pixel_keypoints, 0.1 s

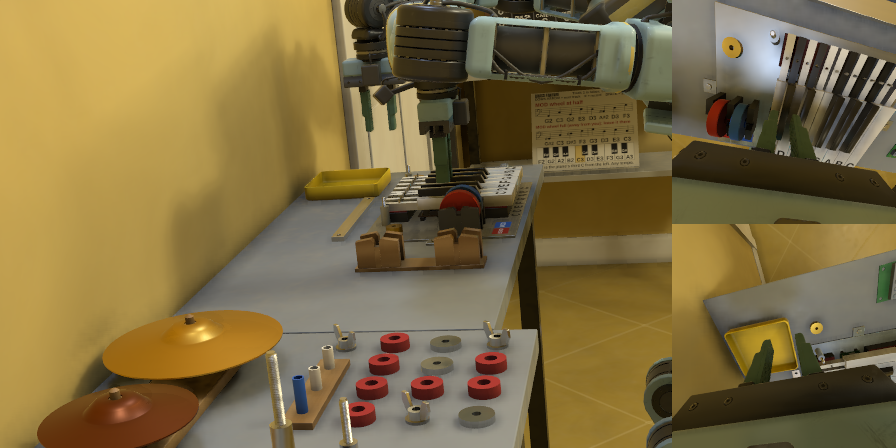R 82 -182 2040, 11 96 26, 96 -4 -26, 32. L 170 -80 1756, 11 96 26, 24 -27 93, 18. Base. Camera 468, -11 -96 -26

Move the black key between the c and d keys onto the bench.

R537252500530351500557348500 L601326503608433503606443503
